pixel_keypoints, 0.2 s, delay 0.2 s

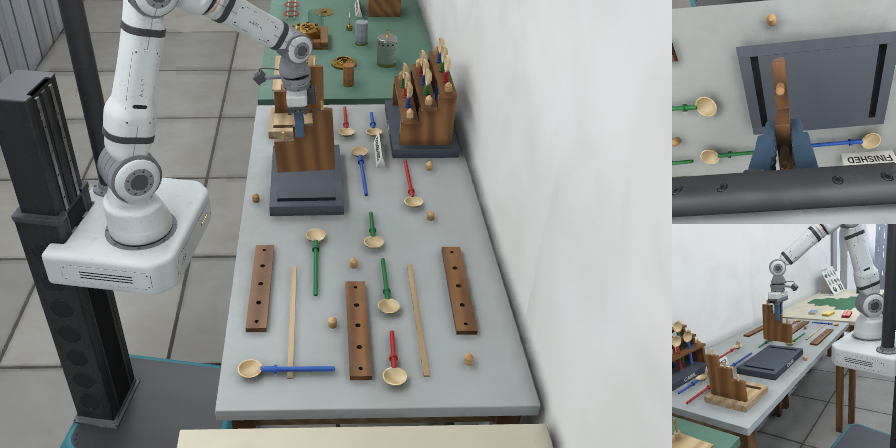R -90 -233 1823, 3 79 61, -3 -61 79, 14. Base. Camera 1969, 0 -80 -60

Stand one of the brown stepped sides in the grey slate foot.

R461327490464396493464390487 B500500500
